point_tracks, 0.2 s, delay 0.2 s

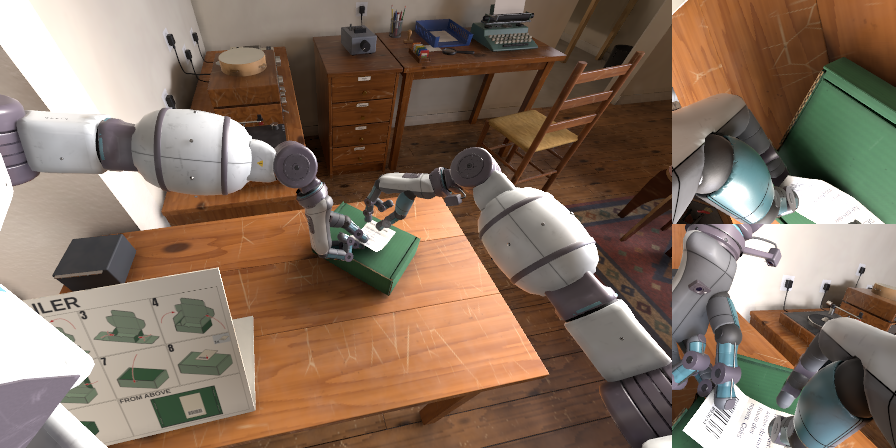R 99 -10 746, -39 71 59, -76 -61 23, 3, tips 21 41 153, 24 75 155, 9 55 93. L 56 45 705, 83 25 49, 33 -94 -7, 0, tips 22 -46 153, 25 -62 154, 9 -54 85. Base. Head 29 48. Camera 1437, 0 -66 -75
0: (399.4, 180.9, 0.676)
1: (378.4, 221.7, 0.743)
2: (371.1, 216.1, 0.749)
3: (0.021, 0.041, 0.153)
4: (0.024, 0.075, 0.155)
5: (0.009, 0.055, 0.093)
10: (314.6, 229.9, 0.646)
11: (360.1, 238.2, 0.704)
12: (357.3, 246.1, 0.706)
13: (0.022, -0.046, 0.153)
14: (0.025, -0.062, 0.154)
15: (0.009, -0.054, 0.085)
base: (0.000, 0.000, 0.000)
head: (0.498, 0.846)

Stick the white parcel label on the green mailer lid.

0: (397.3, 188.1, 0.687)
1: (376.8, 227.7, 0.755)
2: (369.5, 222.0, 0.760)
3: (0.021, 0.041, 0.154)
10: (314.2, 230.3, 0.646)
11: (359.7, 238.5, 0.704)
12: (356.8, 246.6, 0.706)
13: (0.022, -0.052, 0.152)
15: (0.009, -0.054, 0.084)
head: (0.496, 0.844)
